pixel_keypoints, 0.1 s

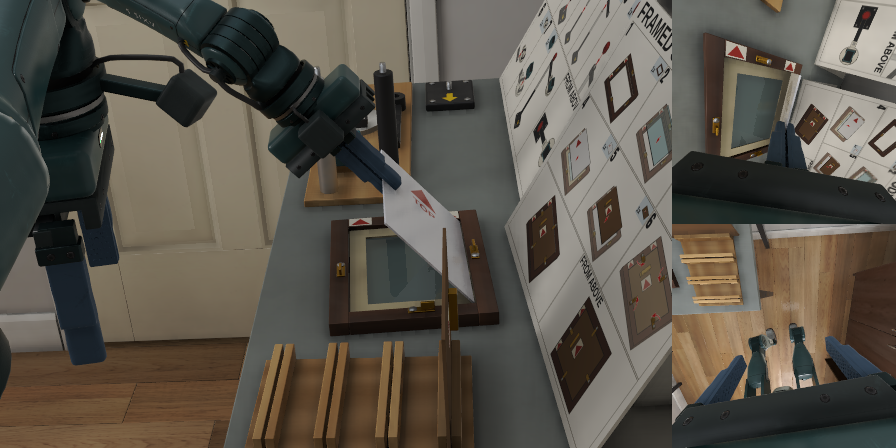R -157 44 718, 9 88 47, 11 46 -88, 110. L 53 -46 1164, 71 63 32, 70 -63 -34, 1. Base. Camera 1415, -9 -88 -47

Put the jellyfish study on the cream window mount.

R221347500 L471325498567415495537456502
